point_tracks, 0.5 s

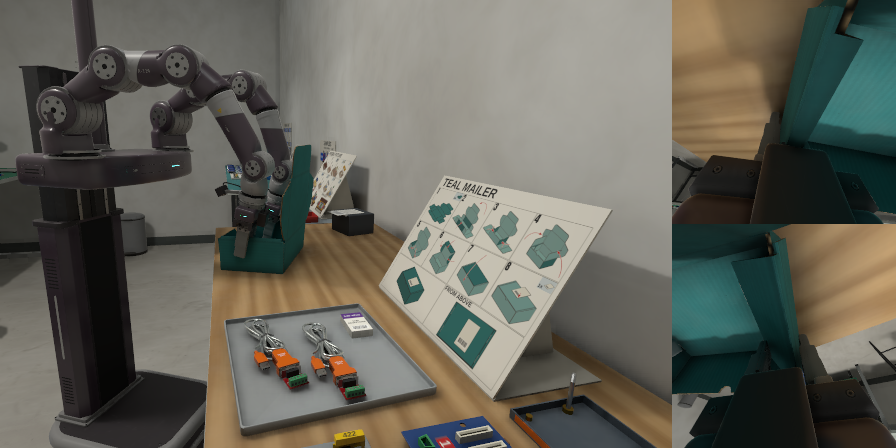R -239 63 1027, -24 91 34, -14 32 -94, 42. L -217 46 1265, -27 92 29, -13 26 -96, 15. Base. Camera 355, 3 -97 -22
0: (250.4, 204.6, 0.986)
1: (246.9, 243.1, 1.056)
2: (238.4, 252.1, 0.998)
10: (275.7, 202.3, 1.231)
11: (265.4, 239.0, 1.249)
12: (268.6, 235.8, 1.282)
base: (0.000, 0.000, 0.000)

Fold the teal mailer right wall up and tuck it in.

0: (250.0, 215.2, 0.995)
1: (239.3, 257.2, 1.035)
2: (234.0, 260.7, 0.998)
10: (275.9, 204.8, 1.232)
11: (264.5, 240.8, 1.253)
12: (267.6, 237.6, 1.284)
